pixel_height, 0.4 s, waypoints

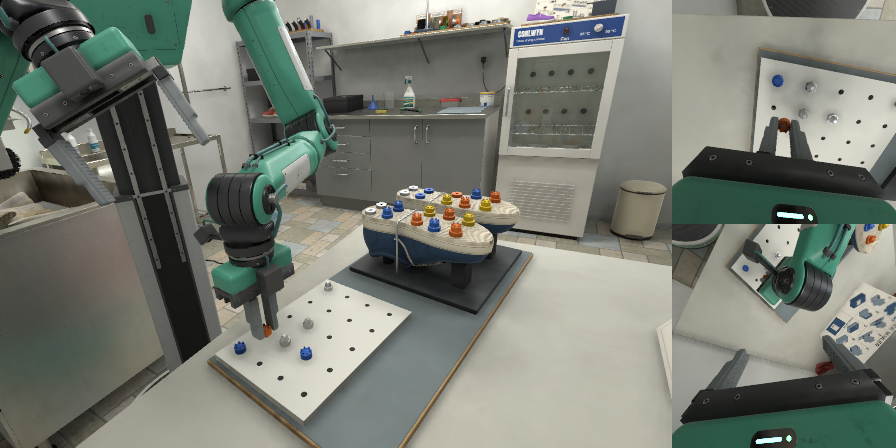R -205 74 383, 46 88 -10, 86 -42 30, 110. L -136 353 458, 0 100 0, 65 0 76, 17. Base. Camera 439, -3 38 92, 100 7 0

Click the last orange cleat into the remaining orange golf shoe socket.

R151162365500500500500 L326256152500500500483 B500500500
